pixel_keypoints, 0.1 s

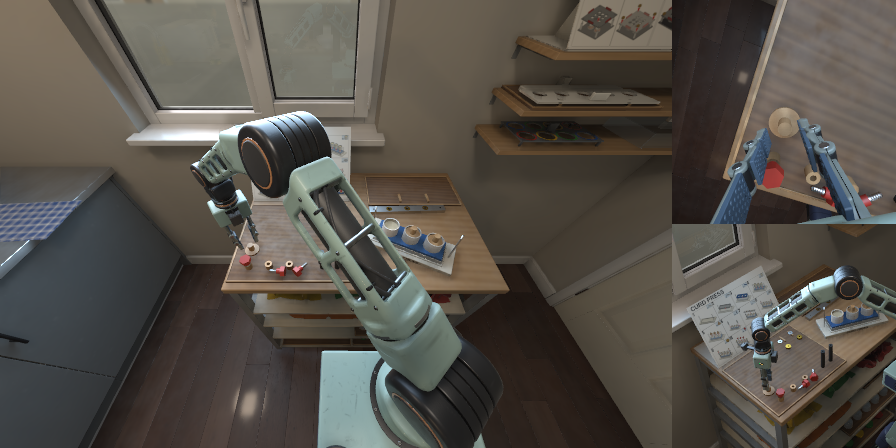R -302 54 759, 1 65 76, 81 -45 37, 40. Base. Camera 1562, 0 -65 -76

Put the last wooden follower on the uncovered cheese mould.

R401494523 B500500500
